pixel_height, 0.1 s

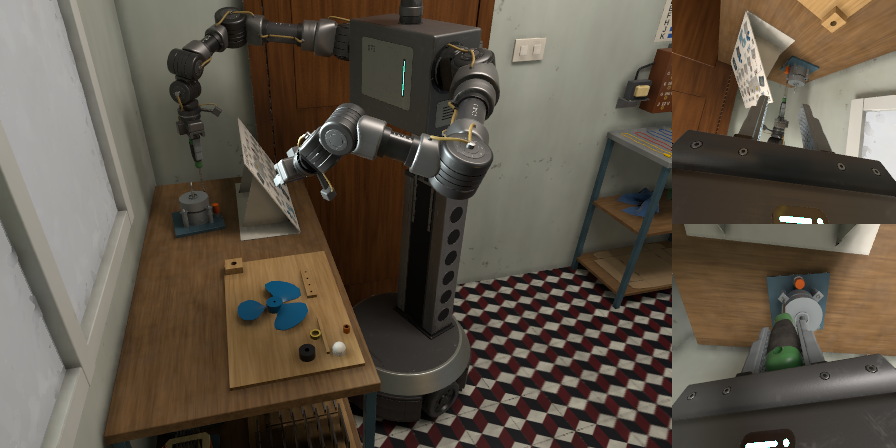R -461 613 1463, 0 100 -1, 51 -1 -86, 33. L -127 516 1069, -45 62 64, -82 0 -57, 40. Base. Camera 842, -1 52 86, 100 2 0

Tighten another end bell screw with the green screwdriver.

R196153231501436501487 L287178327500500500500 B500500500
